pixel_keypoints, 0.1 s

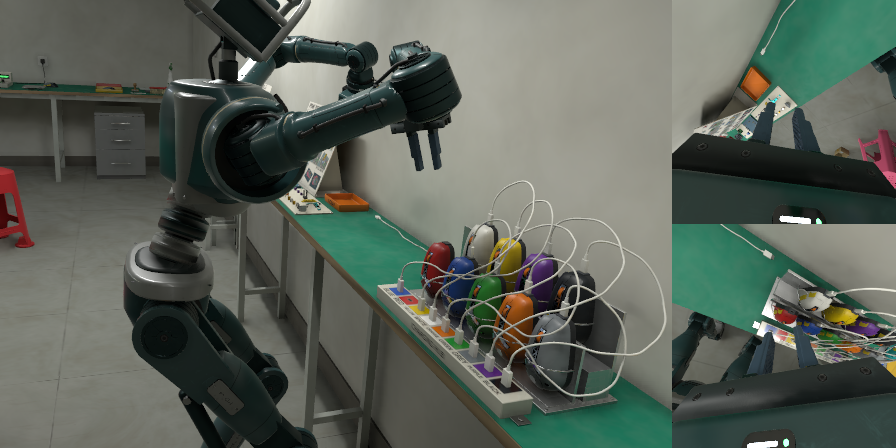R 186 -122 1211, 22 93 30, 85 -3 -53, 28. L 54 -254 1599, -5 72 69, -67 49 -56, 26. Base. Camera 1307, 7 -96 -28

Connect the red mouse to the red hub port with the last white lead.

R580321499580410500601407500 L522298500513362500524351500 B522528535
